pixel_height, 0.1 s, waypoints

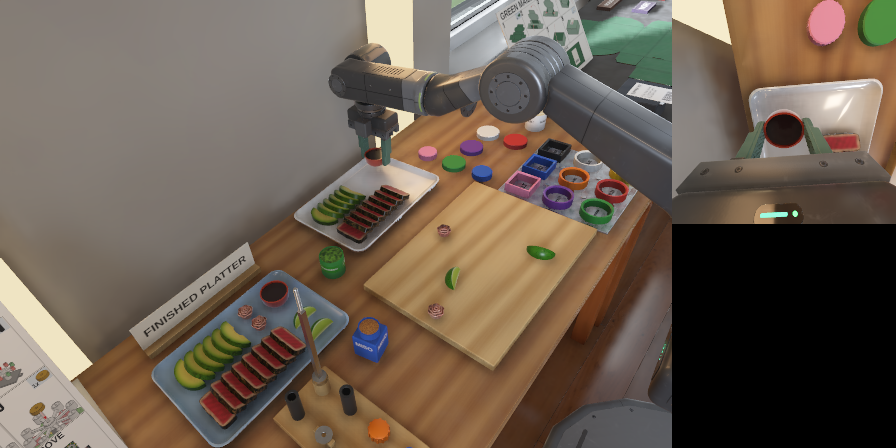R 17 641 942, 0 100 0, 75 -1 -66, 52. Base. Camera 693, -8 67 74, 99 12 0

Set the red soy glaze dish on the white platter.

R375161035500499500498 B501500500
